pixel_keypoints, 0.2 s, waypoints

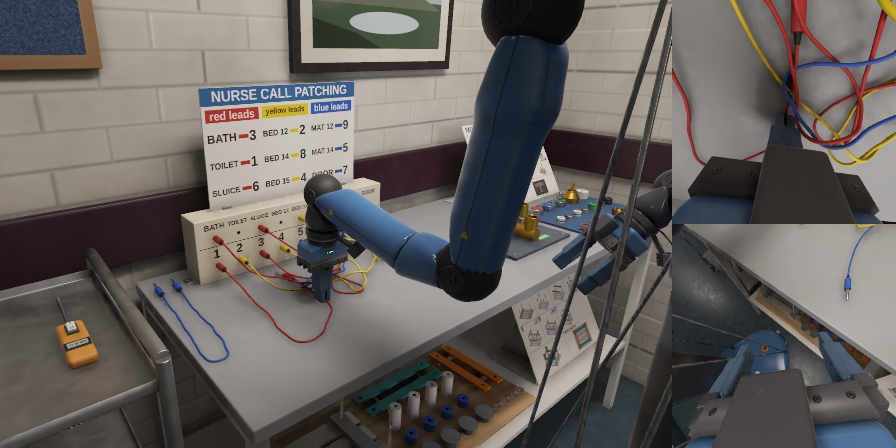R 444 91 874, -68 67 29, 5 -35 94, 94. L -29 148 979, -2 93 37, 79 -21 58, 3. Base. Camera 1269, 0 -94 -35

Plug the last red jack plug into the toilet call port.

R788507501 L488525490491602488484605492 B500500500
